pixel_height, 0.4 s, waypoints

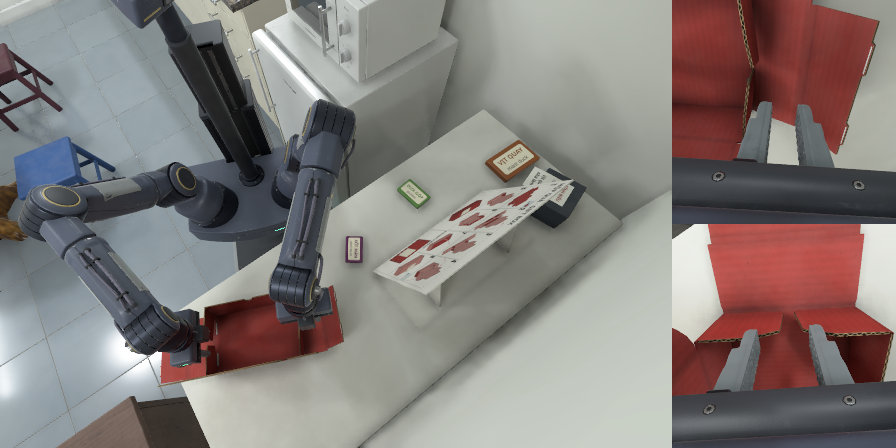R -373 842 73, 0 100 -2, -22 2 98, 41. L -108 799 123, 1 100 -10, 98 1 18, 20. Base. Camera 920, -6 91 41, 100 6 0

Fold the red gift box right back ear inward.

R205341069502500500501 L349311115494500498500 B500500500
